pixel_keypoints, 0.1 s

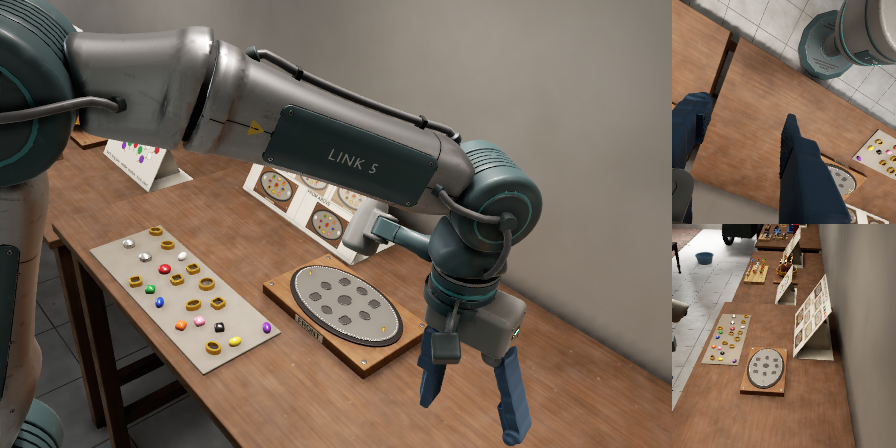R 109 183 644, -8 84 54, -81 -37 46, 80. Base. Camera 785, 7 -84 -54

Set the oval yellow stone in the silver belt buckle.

R588601552599746560545702534 B500500500
